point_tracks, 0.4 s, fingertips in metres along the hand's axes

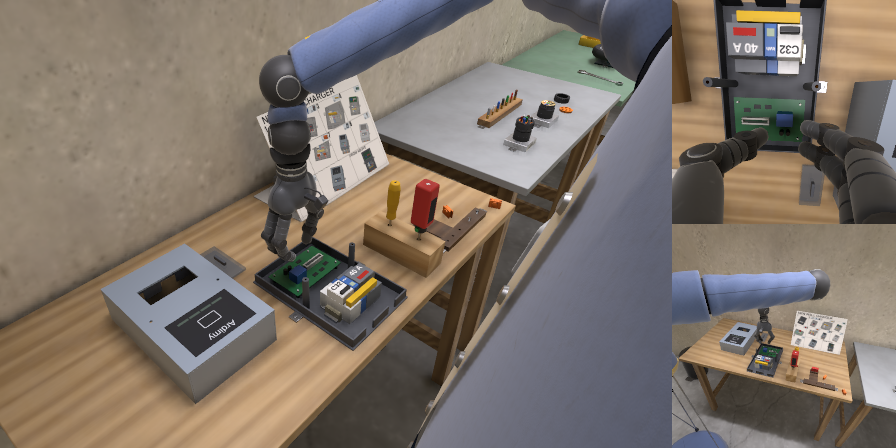R -87 41 1048, 0 79 62, -66 46 -59, 40, tips 0 -32 176, 15 31 178, -15 31 178. Base. Camera 790, 2 -80 -60
0: (292.3, 196.8, 0.973)
1: (304.9, 235.4, 1.065)
2: (285.1, 248.8, 1.030)
3 thumb: (0.000, -0.032, 0.176)
4 index: (0.015, 0.031, 0.178)
5 middle: (-0.015, 0.031, 0.178)
base: (0.000, 0.000, 0.000)

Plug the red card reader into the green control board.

0: (292.1, 193.8, 0.970)
1: (303.9, 233.4, 1.060)
2: (286.0, 245.5, 1.028)
3 thumb: (0.000, -0.026, 0.175)
4 index: (0.015, 0.025, 0.177)
5 middle: (-0.015, 0.026, 0.177)
